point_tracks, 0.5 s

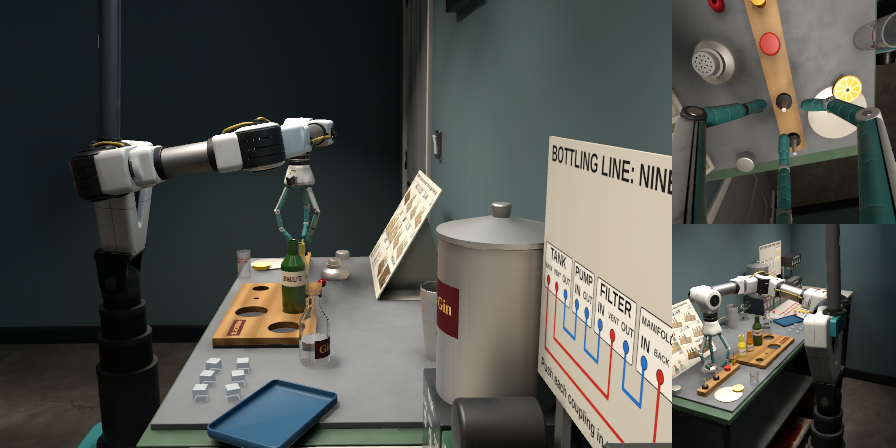R -99 36 1750, 1 98 19, -72 -12 68, 50, tips 0 -31 199, 27 16 199, -27 16 199. Base. Camera 481, -2 -98 -19
0: (298.9, 193.3, 1.728)
1: (308.5, 237.3, 1.727)
2: (291.5, 234.0, 1.774)
3: (0.000, -0.031, 0.199)
4: (0.027, 0.016, 0.199)
5: (-0.027, 0.016, 0.199)
base: (0.000, 0.000, 0.000)

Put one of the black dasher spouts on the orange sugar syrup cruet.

0: (298.5, 200.8, 1.731)
1: (307.2, 244.4, 1.733)
2: (292.3, 241.4, 1.774)
3: (0.000, -0.026, 0.199)
4: (0.023, 0.013, 0.199)
5: (-0.024, 0.014, 0.199)
